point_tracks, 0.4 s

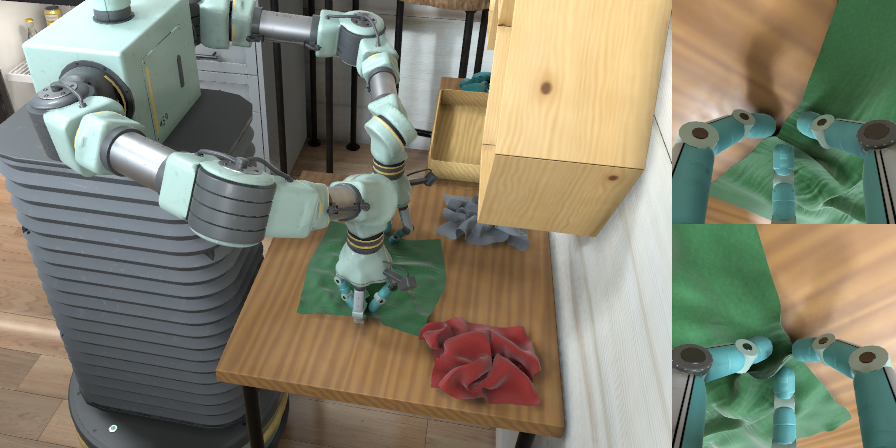R 47 149 1162, 0 79 62, -95 20 -25, 19, tips 0 -19 144, 14 8 143, -15 9 143. L 99 21 1326, 0 79 61, 75 41 -53, 20, tips 0 20 144, 15 -8 143, -15 -9 143. Base. Camera 846, 0 -79 -62
0: (363.5, 256.0, 1.088)
1: (372.0, 305.1, 1.167)
2: (351.1, 310.2, 1.157)
3: (0.000, -0.019, 0.144)
4: (0.014, 0.008, 0.143)
5: (-0.015, 0.009, 0.143)
10: (386.9, 184.0, 1.252)
11: (392.1, 237.7, 1.315)
12: (376.4, 229.3, 1.336)
13: (0.000, 0.020, 0.144)
14: (0.015, -0.008, 0.143)
15: (-0.015, -0.009, 0.143)
base: (0.000, 0.000, 0.000)

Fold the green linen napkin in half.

0: (363.2, 257.6, 1.086)
1: (369.8, 307.3, 1.164)
2: (352.6, 311.5, 1.155)
3: (0.000, -0.016, 0.144)
4: (0.010, 0.006, 0.142)
5: (-0.012, 0.007, 0.143)
10: (387.0, 183.1, 1.255)
11: (390.7, 235.8, 1.321)
12: (378.2, 229.2, 1.337)
13: (0.000, 0.016, 0.144)
14: (0.011, -0.007, 0.143)
15: (-0.012, -0.006, 0.143)
